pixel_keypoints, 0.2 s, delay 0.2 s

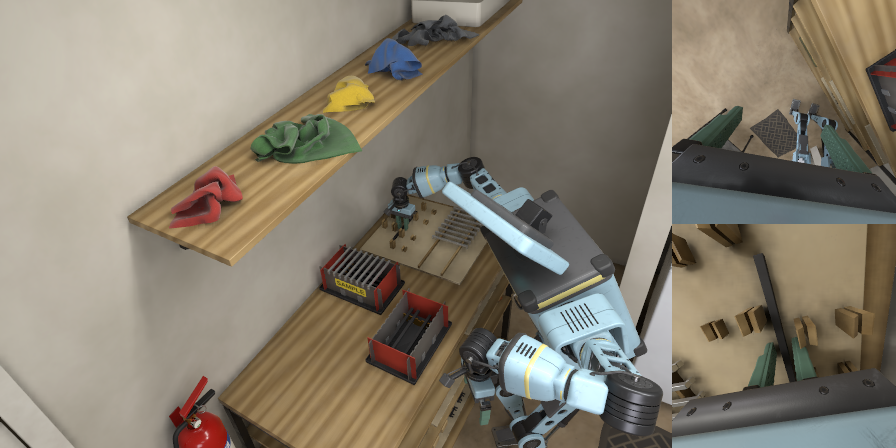R 297 11 2243, 14 78 61, -81 -26 52, 23. L 357 447 1291, 14 78 62, -11 -61 79, 110. Base. Camera 2275, -14 -78 -62

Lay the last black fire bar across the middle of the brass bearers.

R564470500568503503563501497 L640717500 B500500500
